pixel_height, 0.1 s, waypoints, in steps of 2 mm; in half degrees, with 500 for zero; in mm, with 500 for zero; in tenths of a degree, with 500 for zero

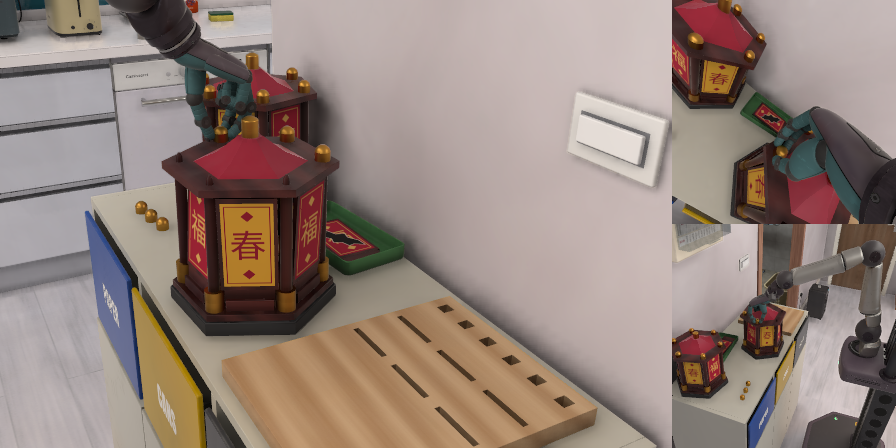R -155 329 1018, 0 100 0, 82 0 57, 13, tips 15 32 125, 24 58 125, 6 61 126, -10 43 56, -22 42 51. Base. Camera 1450, 1 42 91, 100 -2 0

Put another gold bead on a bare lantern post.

R218128561500500500507t500496500i500504500m500504500r500500500l501500500 B500500500
